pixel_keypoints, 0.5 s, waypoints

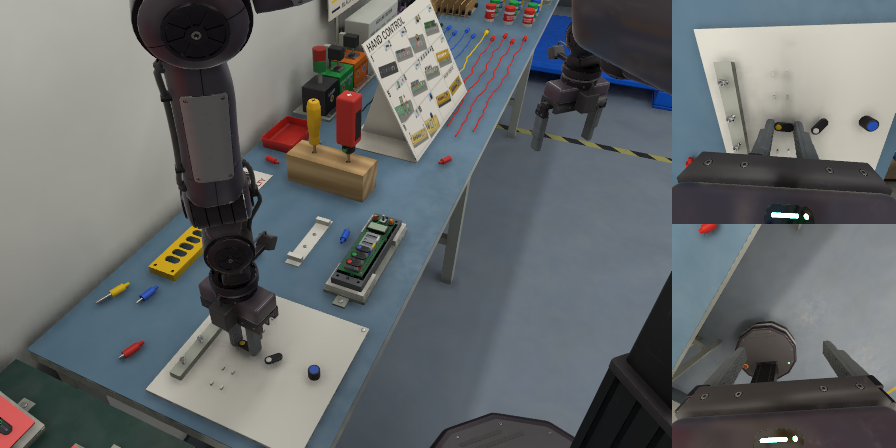R 451 -170 1092, 1 78 63, 94 -21 25, 110. L -143 187 868, 1 78 62, 85 33 -42, 28. Base. Camera 1493, -1 -78 -63

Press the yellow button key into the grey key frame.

R739287500696380500750363500 L401525446416620457406612445
